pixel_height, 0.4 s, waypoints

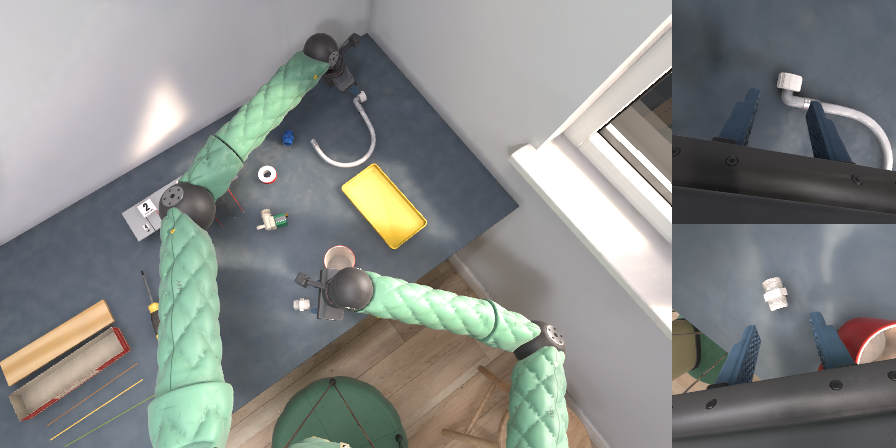R -52 1026 125, -38 93 3, 6 0 100, 52. L 41 1035 749, 39 90 20, 46 0 -89, 48. Base. Camera 1125, 0 96 30, 100 0 0

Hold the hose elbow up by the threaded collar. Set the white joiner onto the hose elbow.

R313299094500500500500 L351083090500501499500 B500500500
